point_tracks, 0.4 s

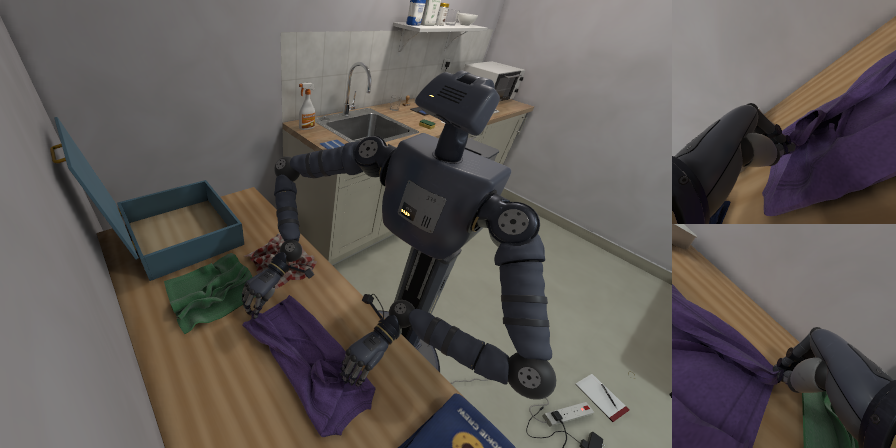R -250 276 985, -34 91 23, -46 5 -88, 0, tips 11 44 124, 22 50 126, 2 50 125, -13 47 122, -27 49 109. L 25 401 850, -43 86 28, 61 5 79, 0, tips 13 -49 123, 22 -47 124, 3 -52 128, -12 -47 122, -27 -49 109. Base. Camera 1690, 9 -78 -62
0: (265.7, 278.3, 0.957)
1: (256.5, 311.0, 0.993)
2: (252.1, 312.9, 0.976)
3: (0.011, 0.044, 0.124)
4: (0.022, 0.050, 0.126)
5: (0.002, 0.050, 0.125)
6: (-0.013, 0.047, 0.122)
7: (-0.027, 0.049, 0.109)
10: (364.6, 338.6, 0.817)
11: (346.6, 371.6, 0.858)
12: (342.2, 374.0, 0.842)
13: (0.013, -0.049, 0.123)
14: (0.022, -0.047, 0.124)
15: (0.003, -0.052, 0.128)
16: (-0.012, -0.047, 0.122)
17: (-0.027, -0.049, 0.109)
base: (0.000, 0.000, 0.000)

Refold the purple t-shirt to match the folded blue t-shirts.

0: (266.8, 278.2, 0.959)
1: (258.0, 310.7, 0.996)
2: (253.6, 312.7, 0.979)
3: (0.021, 0.086, 0.098)
4: (0.018, 0.024, 0.112)
5: (0.005, 0.037, 0.118)
6: (-0.013, 0.048, 0.121)
7: (-0.028, 0.049, 0.109)
10: (365.6, 338.5, 0.820)
11: (347.8, 371.2, 0.862)
12: (343.4, 373.6, 0.846)
13: (0.021, -0.086, 0.098)
14: (0.018, -0.025, 0.112)
15: (0.006, -0.034, 0.118)
17: (-0.027, -0.050, 0.109)
